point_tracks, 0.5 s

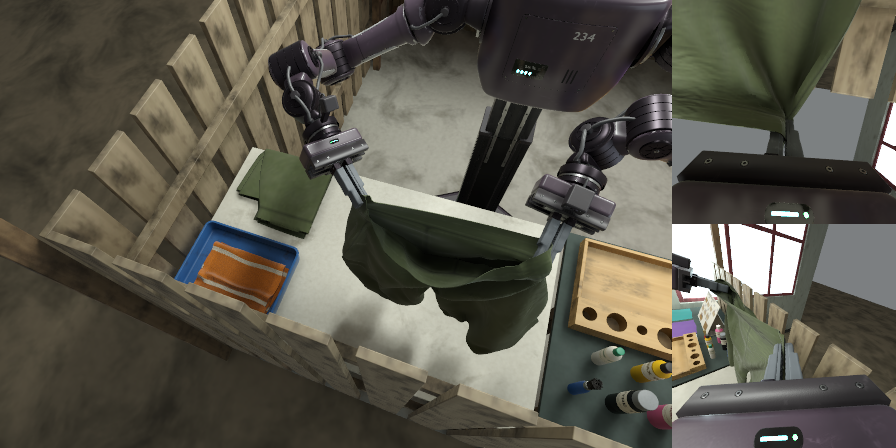R 41 -44 714, 47 86 -20, -84 38 -39, 4. L 323 54 640, -47 88 -11, 87 44 -21, 2. Base. Camera 1211, -9 -45 -89
0: (326.3, 141.3, 0.738)
1: (364.3, 195.4, 0.719)
2: (353.1, 200.3, 0.710)
10: (574.1, 190.5, 0.653)
11: (549.6, 260.7, 0.638)
12: (535.5, 254.1, 0.643)
base: (0.000, 0.000, 0.000)

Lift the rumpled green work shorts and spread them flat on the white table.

0: (324.3, 140.0, 0.738)
1: (362.0, 194.4, 0.719)
2: (349.8, 199.5, 0.709)
10: (576.5, 190.9, 0.652)
11: (551.3, 260.9, 0.637)
12: (538.7, 255.0, 0.642)
